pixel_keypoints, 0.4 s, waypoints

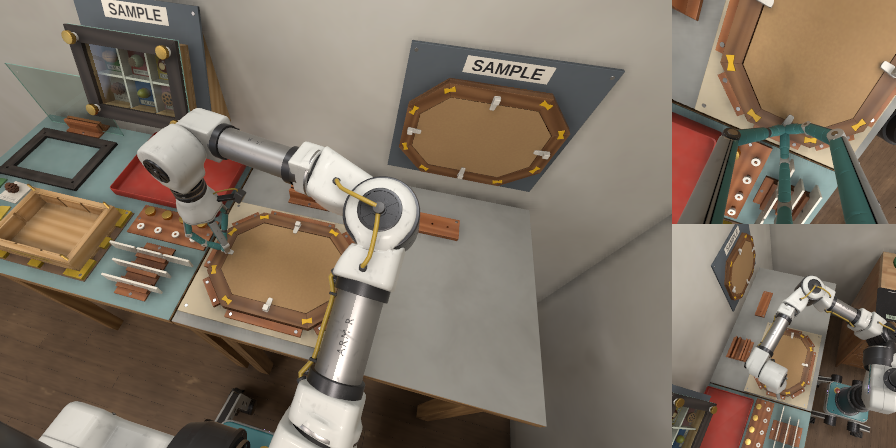R -270 50 777, -1 55 84, -32 79 -52, 0, tips 0 -4 199, 5 4 199, -5 4 199. Base. Camera 1583, 1 -55 -84

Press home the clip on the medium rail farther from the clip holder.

R370486496387522500384537493t500514494i483489492m517490492 B500500500
